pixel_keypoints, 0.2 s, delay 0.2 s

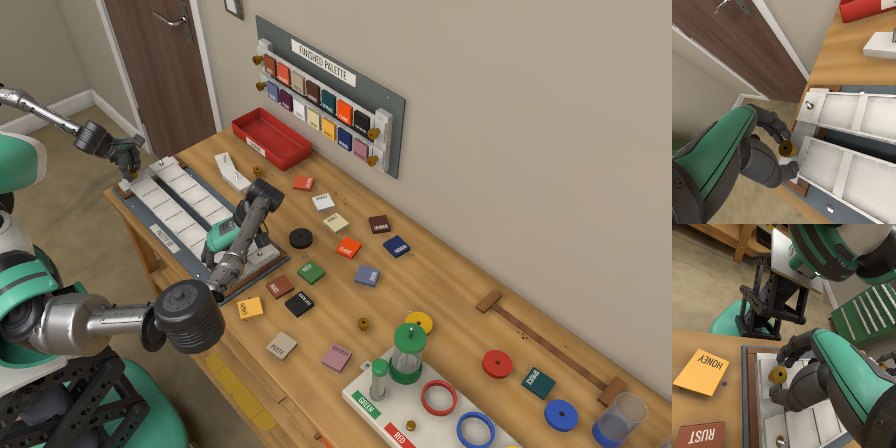R -246 97 1255, 0 67 74, -98 14 -13, 36, tips 15 21 124, 24 72 125, 6 72 125, -10 40 66, -21 39 59. L -552 -141 1480, 2 69 72, 2 72 -69, 35, tips 15 -22 124, 23 -72 125, 7 -72 125, -10 -41 66, -21 -39 59. Base. Camera 1042, -1 -68 -73

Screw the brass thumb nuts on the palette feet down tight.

R384511499398553507387573491t500504500i500497500m500498500r500500499l499500500 L284368500301424508293416492t500489500i500512500m500512500l500500500 B500500500
